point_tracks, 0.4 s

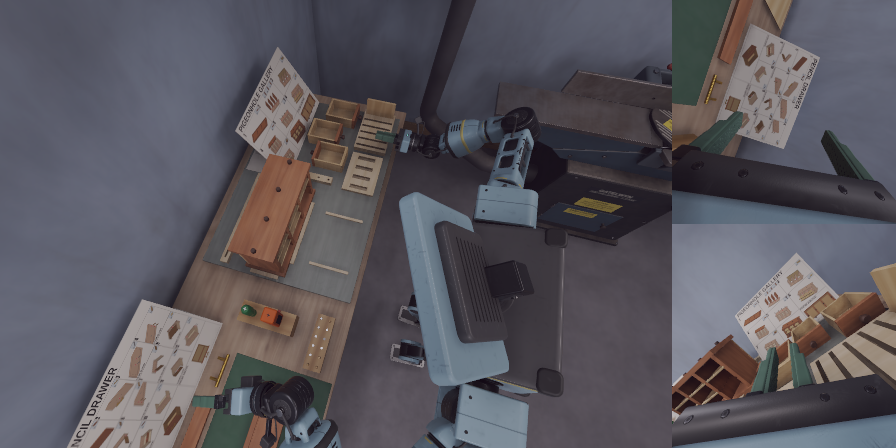R 169 -349 1265, -96 -25 13, 26 -61 75, 17. L -271 404 752, -87 22 44, -49 -31 -82, 110. Base. Camera 1182, -3 -38 -92
0: (408.3, 140.8, 1.250)
1: (377.3, 136.0, 1.251)
2: (378.8, 132.2, 1.279)
10: (258.2, 397.7, 0.699)
11: (195.2, 400.4, 0.699)
12: (239.0, 393.2, 0.805)
base: (0.000, 0.000, 0.000)

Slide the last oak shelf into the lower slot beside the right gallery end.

0: (422.0, 126.9, 1.278)
1: (391.4, 123.4, 1.283)
2: (393.2, 117.4, 1.303)
10: (258.1, 397.7, 0.699)
11: (195.1, 400.4, 0.698)
12: (238.9, 393.2, 0.804)
